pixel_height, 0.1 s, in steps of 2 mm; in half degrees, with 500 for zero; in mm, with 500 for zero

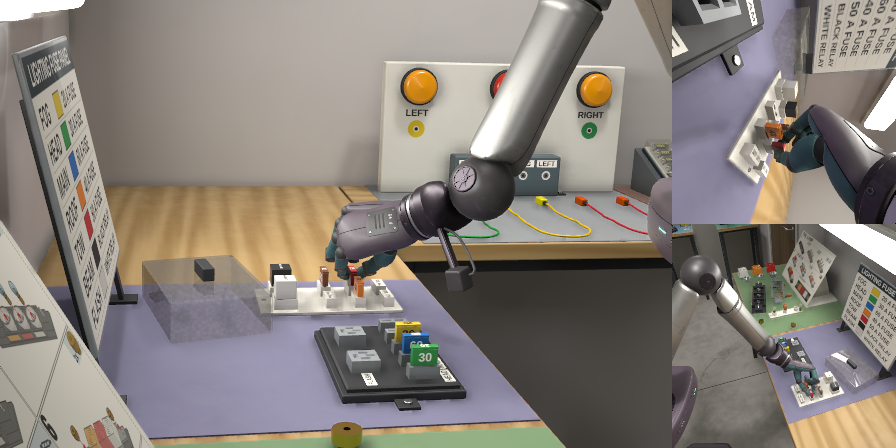R 32 346 1179, -17 66 73, -98 -5 -18, 0, tips 14 35 125, 16 55 126, 6 43 74, -10 41 66, -22 39 59. Camera 1231, 1 23 97, 100 -3 0

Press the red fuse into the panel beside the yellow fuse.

R351272442500500500500t501507497i501492497m500500497r500500497l501500498
